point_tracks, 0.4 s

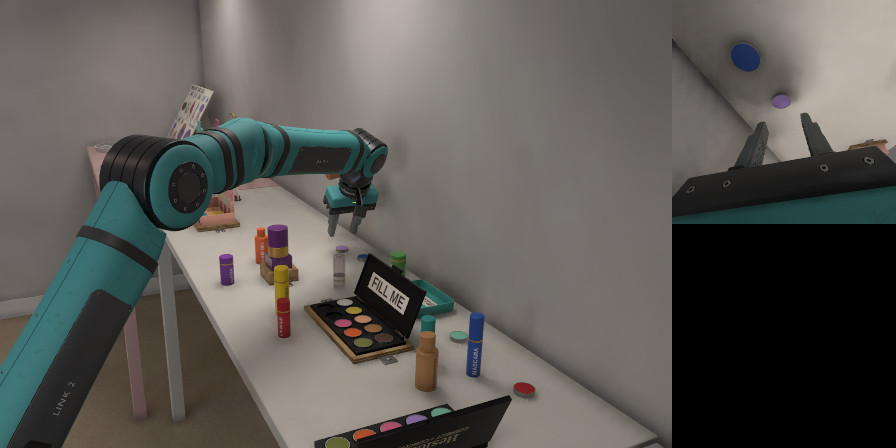R 16 12 1428, -18 72 67, -92 12 -37, 46. Camera 492, 0 -95 -30
0: (352.0, 189.3, 1.347)
1: (354.5, 226.2, 1.440)
2: (328.7, 229.7, 1.415)

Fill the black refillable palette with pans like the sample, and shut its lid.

0: (351.6, 202.3, 1.356)
1: (354.1, 238.2, 1.449)
2: (328.5, 241.8, 1.425)
